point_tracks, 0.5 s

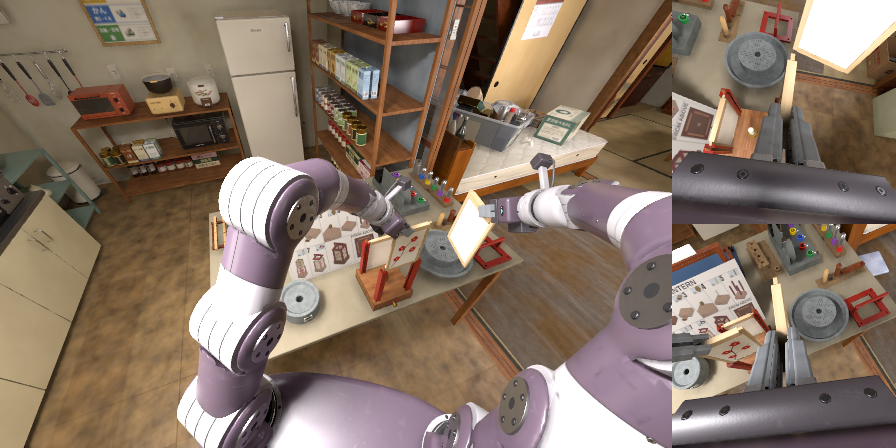R 362 -31 583, -6 -2 100, 100 -8 6, 11. L 195 15 677, 66 32 68, 35 67 -66, 11. Base. Camera 1668, 0 -70 -71
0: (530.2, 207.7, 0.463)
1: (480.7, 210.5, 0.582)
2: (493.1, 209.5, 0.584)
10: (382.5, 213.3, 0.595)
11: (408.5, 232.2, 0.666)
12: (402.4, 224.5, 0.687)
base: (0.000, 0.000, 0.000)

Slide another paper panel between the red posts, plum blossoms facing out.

0: (530.2, 207.8, 0.463)
1: (482.8, 210.3, 0.582)
2: (490.9, 209.7, 0.583)
10: (379.6, 227.5, 0.631)
11: (404.6, 243.5, 0.703)
12: (399.4, 236.6, 0.721)
